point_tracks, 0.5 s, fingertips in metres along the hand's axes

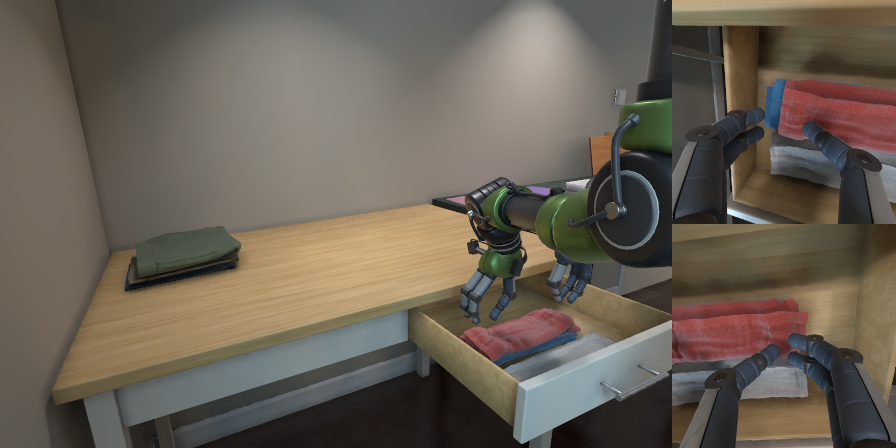R 503 156 831, -1 94 35, 92 -13 38, 8, tips 0 -13 145, 12 13 146, -12 11 147. L 299 180 758, -20 94 26, 90 8 42, 41, tips 0 30 146, 12 -29 147, -12 -29 147. Base. Camera 1184, -5 -96 -26
0: (575.3, 244.0, 0.788)
1: (558.2, 295.0, 0.825)
2: (566.8, 292.5, 0.836)
3 thumb: (0.000, -0.013, 0.145)
4 index: (0.012, 0.013, 0.146)
5 middle: (-0.012, 0.011, 0.147)
10: (502.0, 257.4, 0.727)
11: (494.1, 311.8, 0.771)
12: (471.6, 312.5, 0.745)
13 thumb: (0.000, 0.030, 0.146)
14 index: (0.012, -0.029, 0.147)
15 middle: (-0.012, -0.029, 0.147)
base: (0.000, 0.000, 0.000)

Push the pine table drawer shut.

0: (601.7, 228.2, 0.732)
1: (580.9, 282.4, 0.774)
2: (587.4, 280.6, 0.782)
3 thumb: (0.000, -0.005, 0.145)
4 index: (0.012, 0.005, 0.146)
5 middle: (-0.012, 0.005, 0.146)
10: (503.9, 236.3, 0.709)
11: (496.8, 290.7, 0.761)
12: (473.7, 292.7, 0.736)
14 index: (0.012, -0.030, 0.146)
15 middle: (-0.012, -0.029, 0.146)
